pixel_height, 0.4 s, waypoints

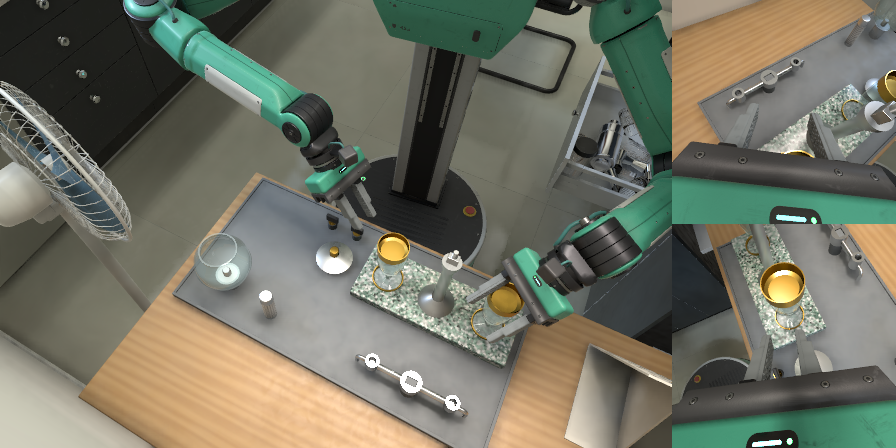R 49 761 503, 48 76 -44, -68 0 -74, 28. L 242 751 301, -70 67 -24, -31 1 95, 60. Base. Camera 925, 0 84 54, 100 0 0

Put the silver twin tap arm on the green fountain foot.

R323201091496473493501 L434367121502556493500 B500500500
